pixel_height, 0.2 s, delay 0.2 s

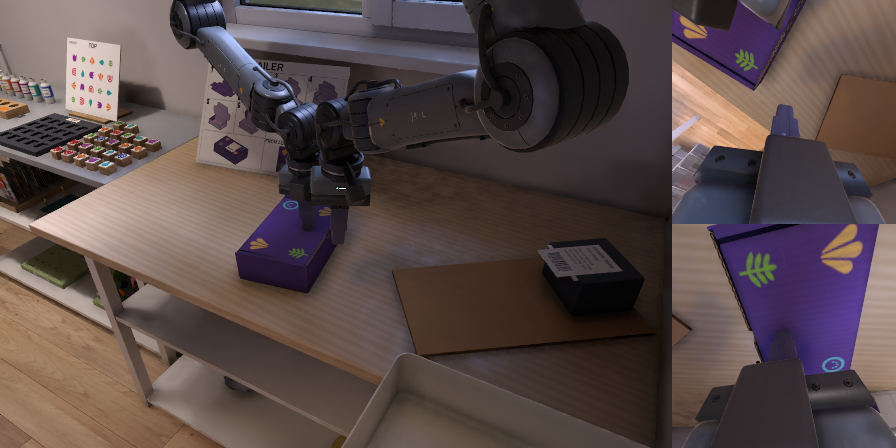R -72 544 828, -1 100 0, -94 -1 33, 0. L -11 485 700, -7 100 2, 100 7 5, 0. Base. Camera 619, -2 55 83, 100 3 0

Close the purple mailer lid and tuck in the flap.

R307215093500500499500 L332234148498484492504 B500500500
